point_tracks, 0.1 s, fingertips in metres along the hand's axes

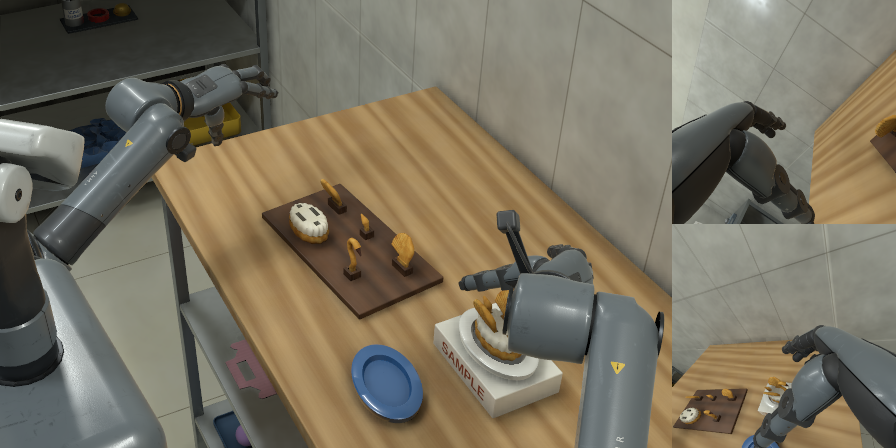R 200 54 1095, -40 3 91, 90 -18 40, 96, tips 17 -13 122, 29 106 124, 6 107 125, -18 107 121. L -154 -181 1611, 27 27 92, -70 71 0, 96, tips 17 13 122, 29 -106 123, 6 -107 125, -13 -40 67. Base. Camera 1029, 0 -79 -62
0: (583.8, 273.4, 0.985)
1: (471.3, 281.9, 1.072)
2: (557.3, 261.5, 1.119)
3 thumb: (0.017, -0.013, 0.122)
4 index: (0.029, 0.106, 0.124)
5 middle: (0.006, 0.107, 0.125)
6 ring: (-0.018, 0.107, 0.121)
10: (212.6, 83.2, 1.500)
11: (216.0, 137.7, 1.611)
12: (265.8, 87.2, 1.611)
13 thumb: (0.017, 0.013, 0.122)
14 index: (0.029, -0.106, 0.123)
15 middle: (0.006, -0.107, 0.125)
16 ring: (-0.013, -0.040, 0.067)
base: (0.000, 0.000, 0.000)

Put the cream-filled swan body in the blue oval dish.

0: (583.5, 273.4, 0.985)
1: (471.0, 282.0, 1.072)
2: (557.0, 261.5, 1.118)
10: (226.3, 88.6, 1.528)
11: (238.1, 163.2, 1.601)
12: (283.9, 112.3, 1.628)
